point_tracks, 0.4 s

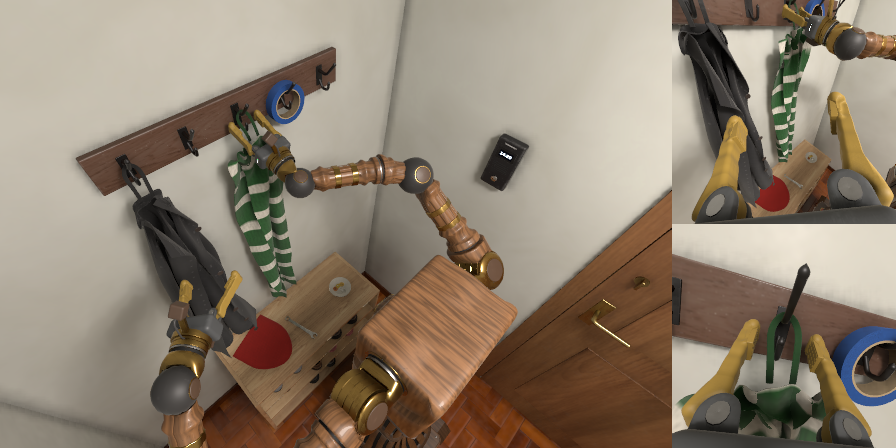R -223 -251 855, -66 -73 17, 72 -54 43, 59. L -257 121 701, 1 -70 72, 96 -20 -20, 100. Camera 2155, 1 -62 -79
0: (275.7, 156.1, 0.834)
1: (232.2, 129.2, 0.838)
2: (258.5, 116.0, 0.872)
10: (191.9, 337.0, 0.616)
11: (236.2, 277.3, 0.689)
12: (184.2, 286.7, 0.713)

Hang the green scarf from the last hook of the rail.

0: (275.5, 155.8, 0.835)
1: (235.5, 127.1, 0.843)
2: (255.2, 117.4, 0.868)
10: (191.7, 337.0, 0.616)
11: (236.2, 277.4, 0.689)
12: (184.3, 286.7, 0.714)
